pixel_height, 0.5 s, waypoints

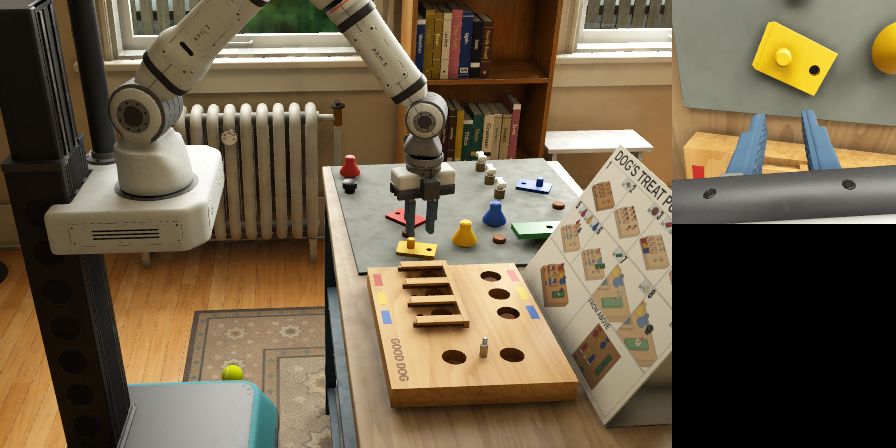R 161 667 1309, 0 100 0, 96 0 29, 30. Base. Camera 751, 0 45 89, 100 0 0

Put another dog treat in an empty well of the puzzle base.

R409205077500475500500 B500500500
